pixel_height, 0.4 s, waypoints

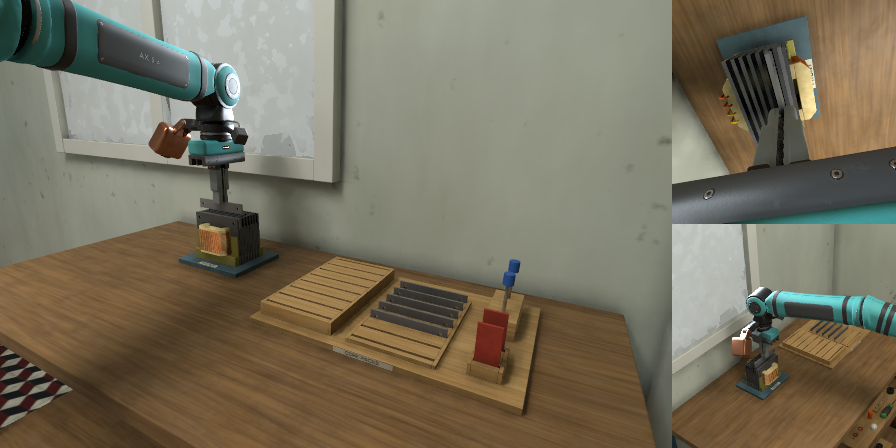R -242 176 827, 0 100 0, -50 0 -87, 3. Camera 324, 0 27 96, 100 -1 0

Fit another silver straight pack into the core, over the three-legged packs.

R220202138500501500497
